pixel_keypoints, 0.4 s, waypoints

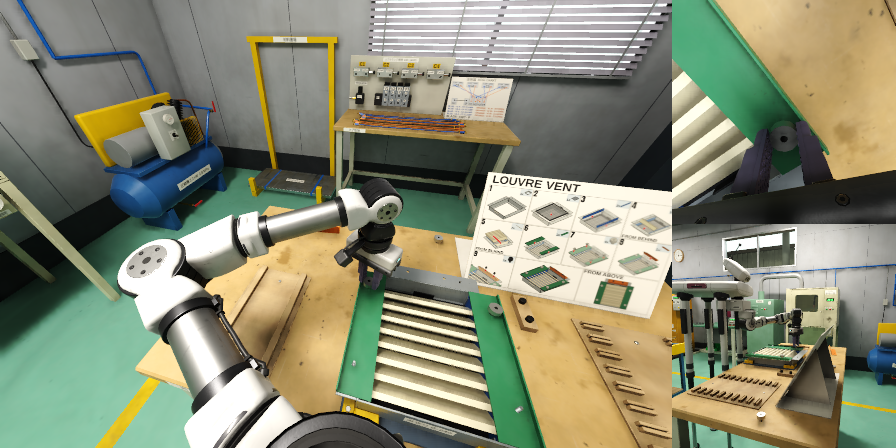R 79 133 569, 0 78 63, -79 -39 48, 25. Base. Head 0 39. Camera 549, 0 -78 -63

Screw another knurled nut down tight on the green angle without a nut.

R537528502544588507520577496 B500500500
